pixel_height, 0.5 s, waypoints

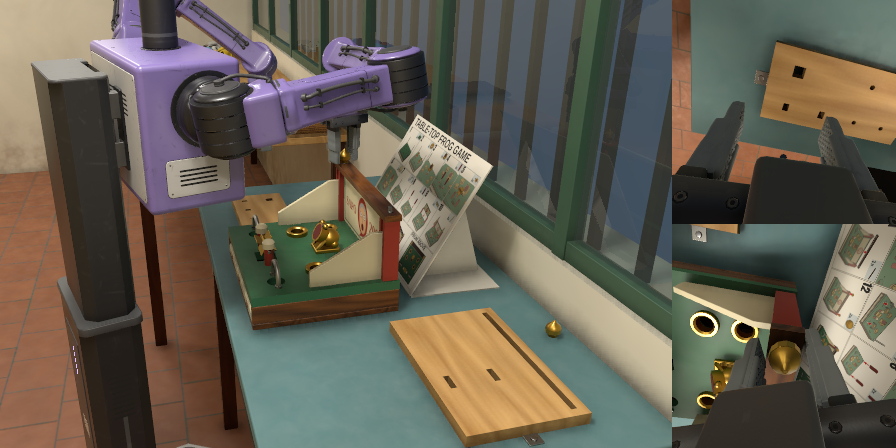R 19 436 1444, 0 100 0, 81 0 59, 38. L -188 482 1710, 0 100 0, 32 0 -95, 69. Base. Camera 653, 0 38 92, 100 0 0

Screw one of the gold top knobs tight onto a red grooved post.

R342155216501362499500 L262142171 B500500500
